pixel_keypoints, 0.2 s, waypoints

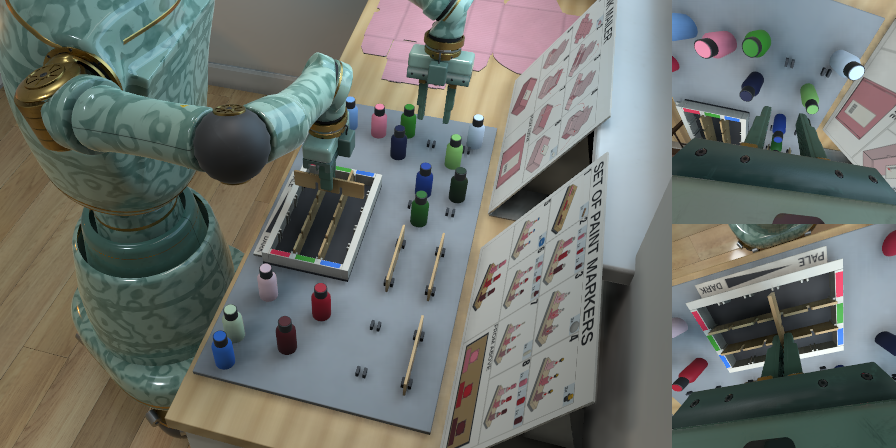R -14 -75 1275, 1 68 74, 29 -71 64, 3. L 181 -203 1356, -4 81 59, 96 19 -19, 36. Base. Camera 983, -1 -68 -74

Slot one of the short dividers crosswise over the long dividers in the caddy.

R489367512490449513493439510 L605244498611339499582332499 B500500500
